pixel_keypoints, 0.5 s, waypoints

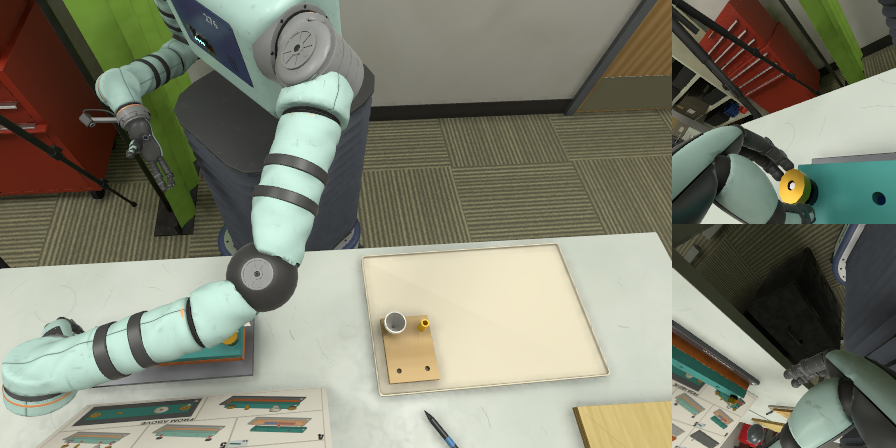R -373 -106 807, 33 68 -66, 38 55 75, 81, tips 13 -10 103, 18 89 104, 3 90 105. L -422 205 680, -2 50 87, 73 60 -33, 36, tips 13 -15 105, 18 -63 106, 3 -64 105. Base. Camera 792, 3 -50 -87

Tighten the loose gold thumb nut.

R312372500294394500331443500 L208650500268671521234686481t500500500i500501500m500500500 B500500500
